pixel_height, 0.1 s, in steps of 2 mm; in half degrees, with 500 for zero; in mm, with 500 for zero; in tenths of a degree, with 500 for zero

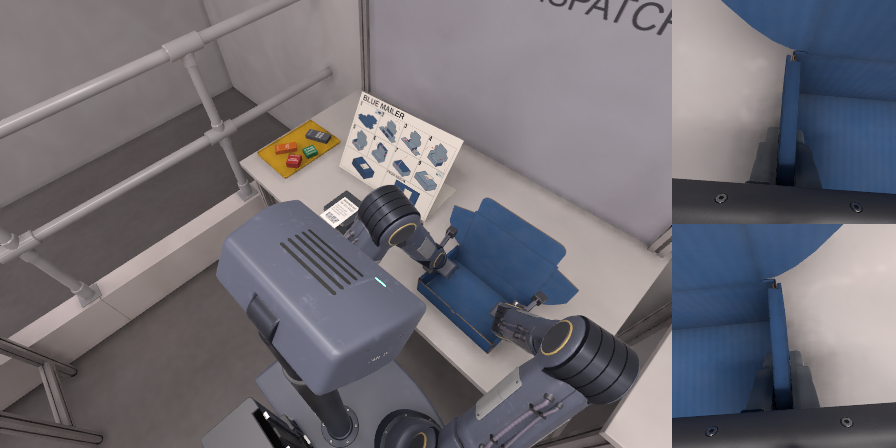R 405 1007 376, 40 86 32, 63 0 -78, 10. L 245 1009 567, 38 87 31, 63 0 -77, 9. Base. Camera 1831, -7 80 59, 100 9 0

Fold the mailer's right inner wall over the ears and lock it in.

R515320413501499498498 L443264410503501496498
